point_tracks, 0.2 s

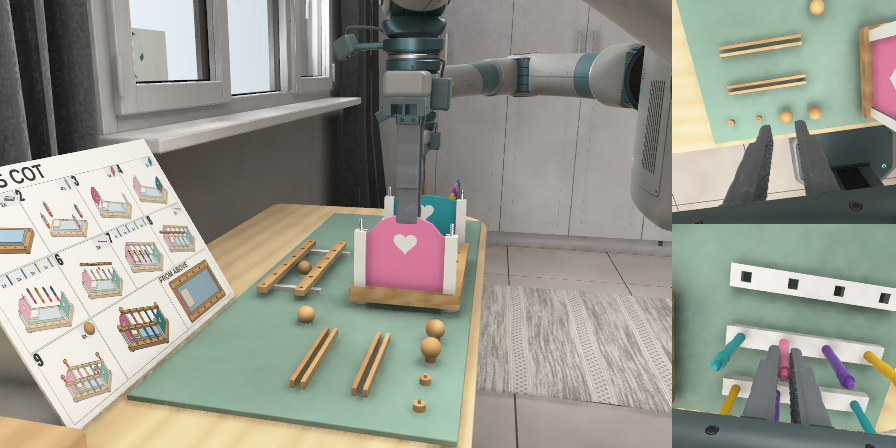R 184 -47 1372, 0 97 24, 25 -23 94, 12. L 90 -17 749, 0 97 24, 25 -24 94, 26. Base. Camera 374, 0 -97 -24
0: (418.2, 148.7, 1.343)
1: (415.8, 203.5, 1.357)
2: (417.5, 200.7, 1.387)
10: (410.5, 110.0, 0.720)
11: (410.5, 205.3, 0.771)
12: (405.3, 213.4, 0.727)
base: (0.000, 0.000, 0.000)

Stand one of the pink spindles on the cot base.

0: (418.5, 148.8, 1.343)
1: (416.3, 203.0, 1.362)
2: (417.4, 201.2, 1.381)
